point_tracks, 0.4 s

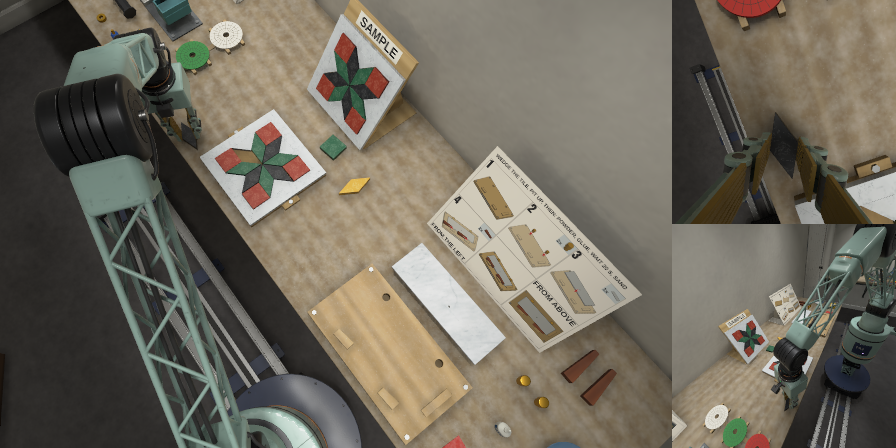R -416 -259 1402, 1 33 94, 99 -16 5, 37. Base. Camera 1272, -1 -33 -94
0: (171.8, 106.3, 1.289)
1: (175.2, 131.6, 1.401)
2: (195.6, 128.4, 1.403)
base: (0.000, 0.000, 0.000)

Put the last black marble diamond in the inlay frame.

0: (173.6, 100.7, 1.250)
1: (178.7, 127.3, 1.362)
2: (196.3, 123.7, 1.365)
